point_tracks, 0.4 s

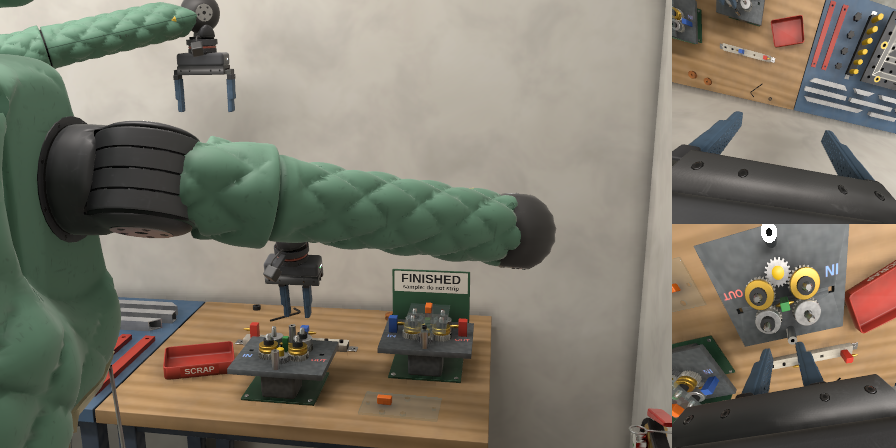R -79 179 1566, 6 90 43, -98 -3 20, 33. L -299 -271 1747, 2 97 26, -98 -3 19, 110. Base. Camera 718, -3 -97 -26
0: (291.6, 258.1, 1.515)
1: (308.9, 309.9, 1.561)
2: (284.3, 308.7, 1.571)
10: (201.8, 52.3, 1.717)
11: (178.8, 105.6, 1.760)
12: (232.2, 105.4, 1.735)
base: (0.000, 0.000, 0.000)

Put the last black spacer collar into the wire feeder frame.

0: (278.7, 247.8, 1.606)
1: (295.6, 296.6, 1.654)
2: (272.5, 295.5, 1.664)
10: (201.7, 52.9, 1.719)
11: (178.8, 106.1, 1.762)
12: (232.1, 105.9, 1.737)
